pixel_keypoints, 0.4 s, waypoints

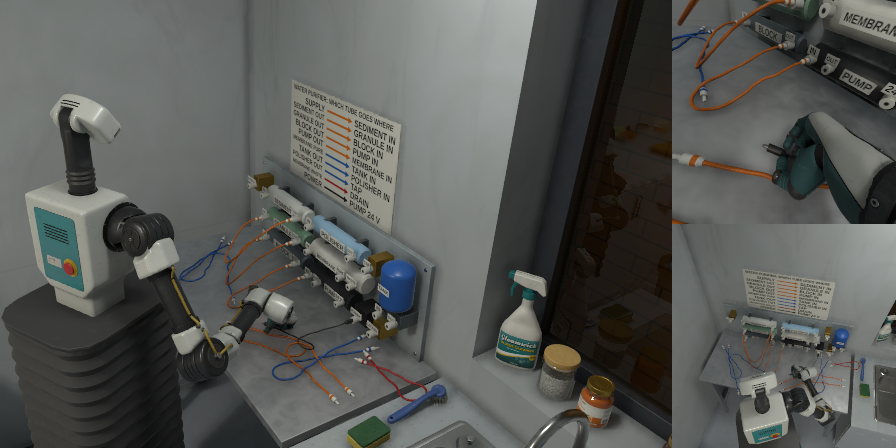R -206 333 1928, -42 71 57, 47 -37 80, 6, tips 18 32 106, 18 62 108, 7 43 74, -10 40 66, -21 39 60. Base. Camera 1970, 5 -90 -44

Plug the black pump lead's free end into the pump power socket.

R449619500434656502436653498t500505500i501493500m500500500r500500500l500500500 B500500500
